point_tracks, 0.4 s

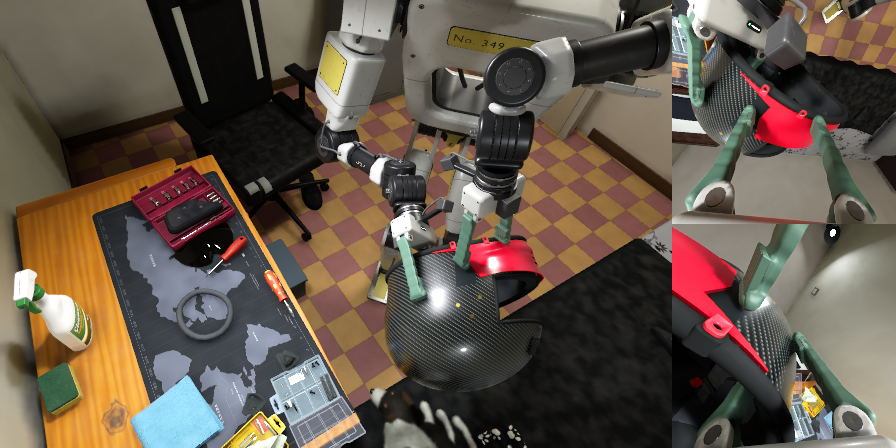R 170 137 785, 5 85 -53, -71 -35 -62, 28. L 280 44 781, 12 71 69, 86 -43 29, 88. Camera 1022, 4 -60 -80
0: (414.1, 240.2, 0.848)
1: (430.6, 297.3, 0.800)
2: (416.4, 291.4, 0.770)
10: (490.3, 199.2, 0.697)
11: (502.4, 233.9, 0.796)
12: (459.7, 259.1, 0.765)

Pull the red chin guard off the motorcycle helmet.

0: (414.4, 239.2, 0.847)
1: (427.2, 294.4, 0.788)
2: (421.0, 291.9, 0.777)
10: (490.1, 205.7, 0.708)
11: (501.0, 239.1, 0.808)
12: (459.0, 263.8, 0.776)
